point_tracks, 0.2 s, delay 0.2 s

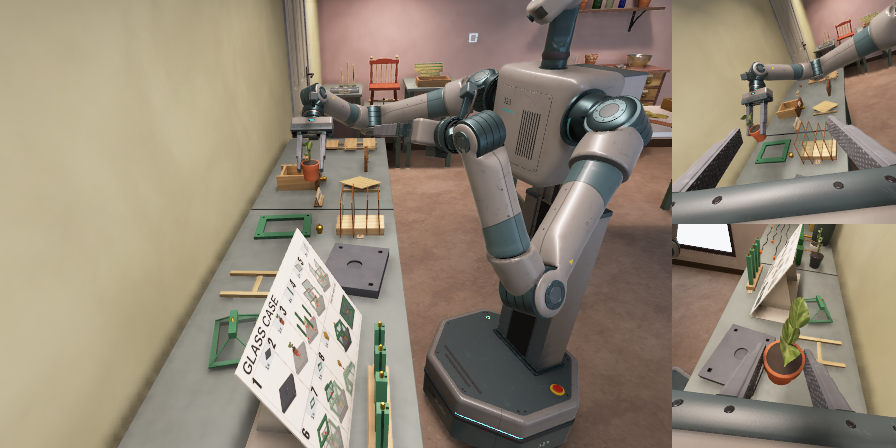R -77 -170 1189, -2 94 -35, -100 0 7, 55. L 161 -209 933, -35 -20 91, 93 6 37, 128. Base. Camera 724, -4 -87 -49
0: (311.0, 132.3, 1.231)
1: (321.7, 166.3, 1.186)
2: (296.9, 166.7, 1.192)
10: (432.5, 134.2, 0.823)
11: (429.5, 138.5, 0.960)
12: (375.3, 129.7, 0.906)
base: (0.000, 0.000, 0.000)

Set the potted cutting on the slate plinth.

0: (339.1, 114.8, 1.142)
1: (342.1, 151.8, 1.094)
2: (317.7, 150.0, 1.116)
10: (432.7, 134.0, 0.823)
11: (429.6, 138.4, 0.960)
12: (375.4, 129.6, 0.906)
